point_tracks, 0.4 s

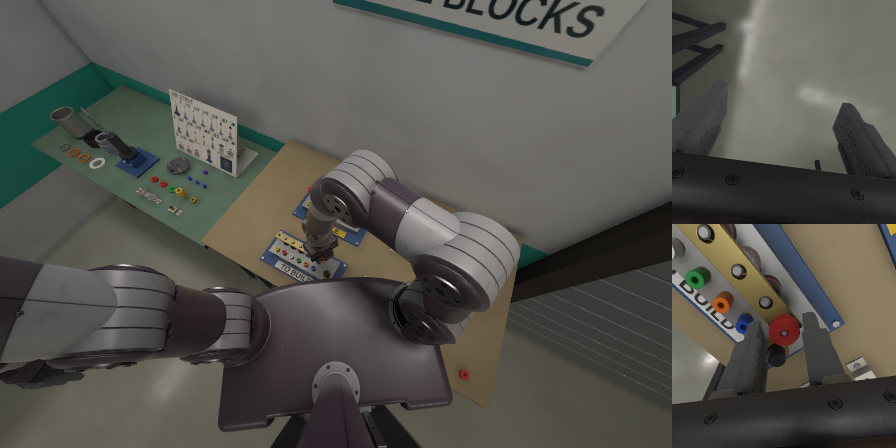R -45 107 800, 1 46 89, 82 -50 26, 33. L -491 249 488, 1 46 89, -37 83 -43, 94. Base. Camera 857, 0 -46 -89
0: (319.3, 240.8, 0.694)
1: (314.9, 259.5, 0.794)
2: (328.3, 250.9, 0.807)
10: (25.0, 345.1, 0.381)
11: (69.5, 376.5, 0.464)
12: (114.4, 317.8, 0.512)
base: (0.000, 0.000, 0.000)

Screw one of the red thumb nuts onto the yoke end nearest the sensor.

0: (319.7, 241.0, 0.695)
1: (314.6, 259.0, 0.795)
2: (328.7, 251.7, 0.807)
10: (25.0, 345.0, 0.381)
11: (69.5, 376.5, 0.464)
12: (114.4, 317.7, 0.512)
